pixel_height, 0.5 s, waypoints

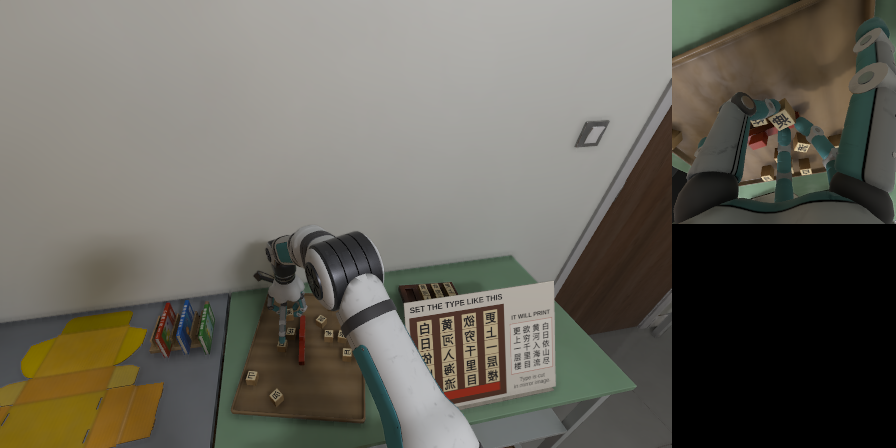R -146 807 649, 0 100 0, 97 0 24, 27, tips 0 -21 146, 102 -33 137, 13 18 146, -12 18 146, -102 -33 138. Base. Camera 876, 0 58 81, 100 0 0

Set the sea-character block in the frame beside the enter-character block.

R288309075500499499486t500502499i500500500m499498499r500498500l500500500 B500500500
